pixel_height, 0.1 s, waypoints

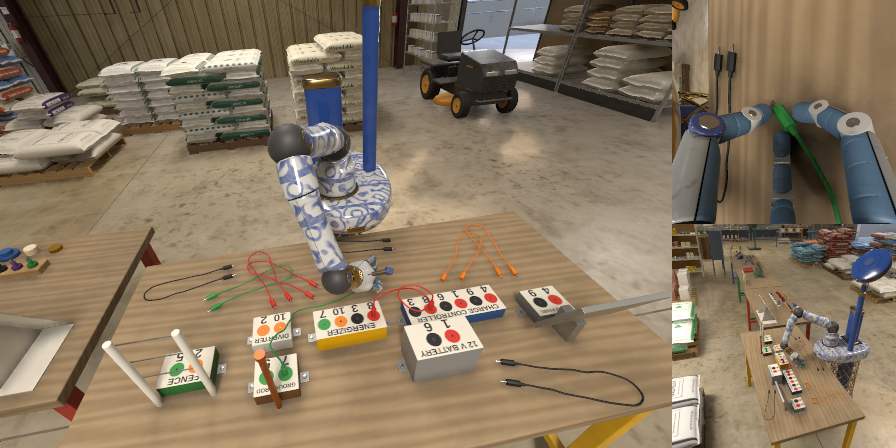R 72 697 661, 40 65 65, -34 76 -55, 24, tips 0 -21 146, 18 7 146, -18 7 146. Base. Camera 714, -3 60 80, 100 6 0

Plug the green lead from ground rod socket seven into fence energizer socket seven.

R371275013500501500488t500507499i491497498m509497498 B500500500
